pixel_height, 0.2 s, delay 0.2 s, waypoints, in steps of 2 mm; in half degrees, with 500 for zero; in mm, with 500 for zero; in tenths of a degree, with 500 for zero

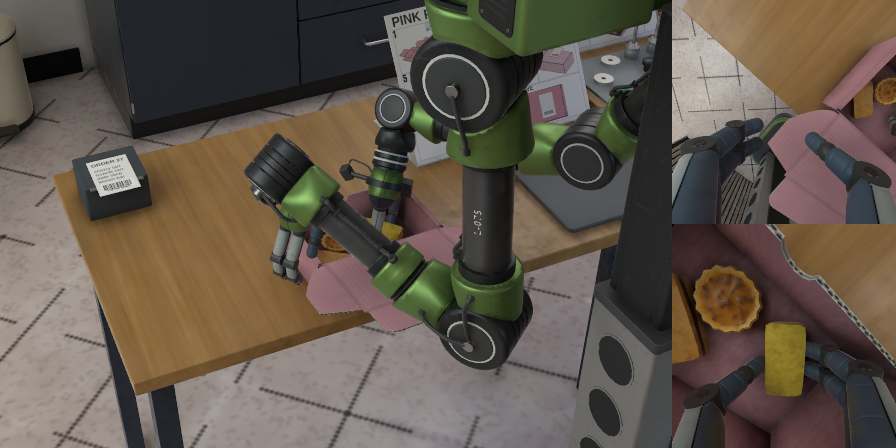R 63 1185 1497, -6 99 14, 29 -11 95, 36, tips 0 -26 145, 12 27 147, -12 26 146. L -68 1050 1248, -6 100 3, 49 0 87, 45, tips 0 32 145, 12 -30 146, -12 -30 146. Base. Camera 2009, -1 62 79, 100 1 0

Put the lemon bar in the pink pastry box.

R380228412500501500507t500496500i500504500m500504500 L301260480500501500501t500500500i500500500m500500500 B499501500
